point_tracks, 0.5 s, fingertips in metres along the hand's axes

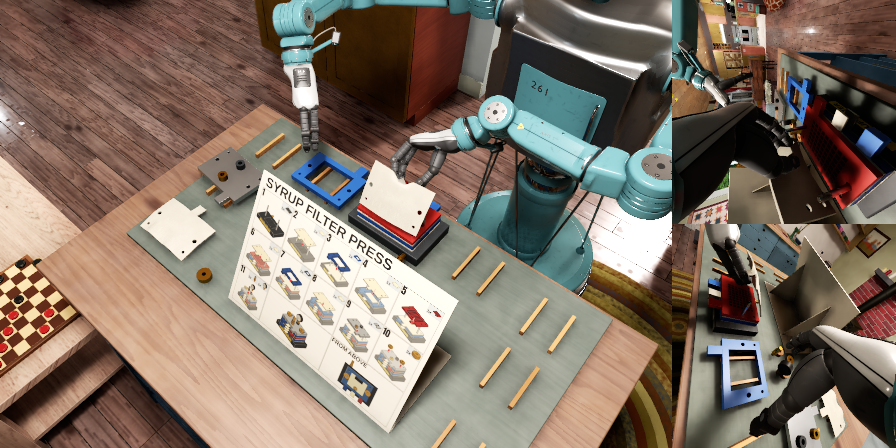R -56 -213 1237, 3 61 79, 8 79 -61, 96, tips 15 -18 120, 21 112 121, 4 112 122. L 146 -84 1159, -45 86 23, 75 51 -42, 17, tips 15 -31 124, 21 -62 125, 4 -63 125. Base. Camera 1012, -3 -61 -79
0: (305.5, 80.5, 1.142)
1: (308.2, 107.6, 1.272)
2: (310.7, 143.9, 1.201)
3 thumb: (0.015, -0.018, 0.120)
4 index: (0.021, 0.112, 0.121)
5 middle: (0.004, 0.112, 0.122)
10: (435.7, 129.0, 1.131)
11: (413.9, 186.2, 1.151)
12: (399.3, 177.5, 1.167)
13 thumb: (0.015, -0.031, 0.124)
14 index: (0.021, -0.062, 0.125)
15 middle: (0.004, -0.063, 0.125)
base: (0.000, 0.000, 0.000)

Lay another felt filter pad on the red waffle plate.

0: (305.6, 80.5, 1.142)
1: (308.2, 107.6, 1.272)
2: (310.7, 143.8, 1.201)
10: (443.6, 127.7, 1.155)
11: (419.0, 181.9, 1.179)
12: (410.5, 176.8, 1.188)
13 thumb: (0.016, -0.042, 0.121)
14 index: (0.020, -0.055, 0.123)
15 middle: (0.004, -0.059, 0.124)
